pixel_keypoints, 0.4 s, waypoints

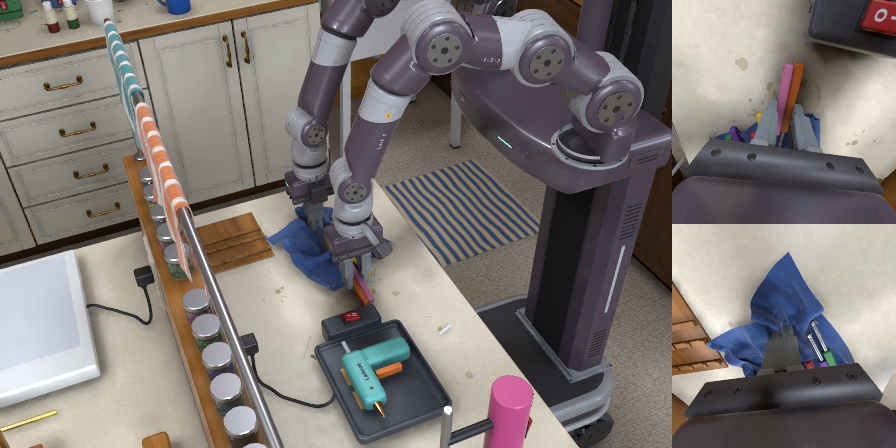R -43 -4 1508, 5 78 62, 93 -27 26, 2. L 36 98 1368, 5 77 64, -92 28 -26, 21. Base. Camera 1780, -4 -76 -64

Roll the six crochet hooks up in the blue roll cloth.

R474423500474497501482494500 L520494487513574488531566487 B500500500
